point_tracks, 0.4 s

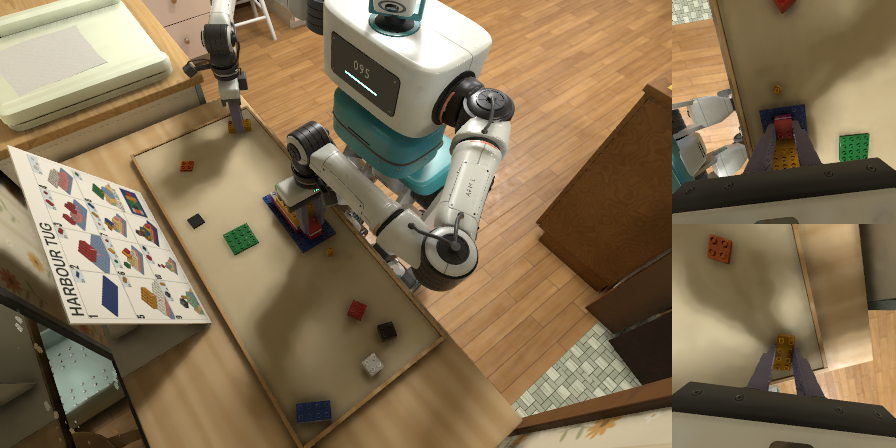R -277 -287 1107, -3 54 84, -20 -83 52, 31. L -56 -3 894, -3 54 84, -81 48 -33, 31. Base. Camera 816, 2 -54 -84
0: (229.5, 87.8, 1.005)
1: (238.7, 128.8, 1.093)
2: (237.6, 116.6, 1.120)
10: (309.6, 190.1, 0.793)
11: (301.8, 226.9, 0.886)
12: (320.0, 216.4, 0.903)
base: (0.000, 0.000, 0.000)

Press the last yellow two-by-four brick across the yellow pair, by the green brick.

0: (229.6, 87.8, 1.006)
1: (238.4, 125.1, 1.102)
2: (237.9, 120.2, 1.112)
10: (309.3, 190.0, 0.793)
11: (300.2, 228.0, 0.884)
12: (322.0, 215.4, 0.904)
